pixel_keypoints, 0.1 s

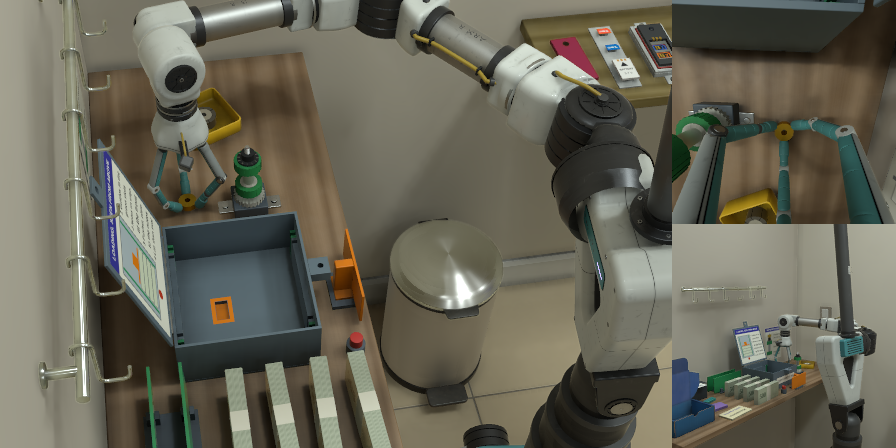R -241 -39 1663, -4 64 77, -95 -25 16, 24, tips 0 -18 199, 16 9 199, -16 9 199. Base. Camera 1276, 4 -64 -77

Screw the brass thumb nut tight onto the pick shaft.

R346381497360461498343455496t500508498i487493496m513493496 B500500500
